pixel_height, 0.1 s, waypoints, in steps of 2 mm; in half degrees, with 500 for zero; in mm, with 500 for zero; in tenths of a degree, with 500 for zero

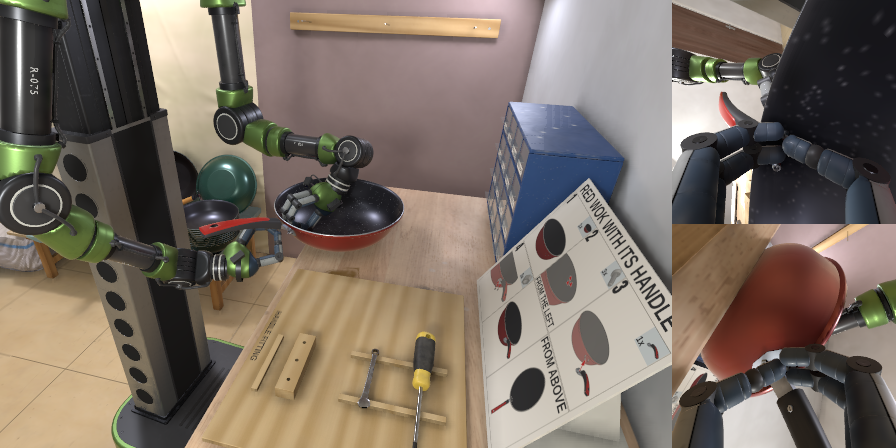R -126 504 864, 73 -41 54, -67 -54 51, 0, tips 0 -7 129, 12 5 129, -12 9 132. L -108 492 866, -78 40 -48, 25 91 34, 0, tips 0 7 128, 12 -9 130, -12 -5 129. Base. Camera 1439, 1 49 87, 100 -2 0

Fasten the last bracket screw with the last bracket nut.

R280228468500499500500t500502499i500500500m500495497 L286224473t500499500i500505497m500500500 B500500500
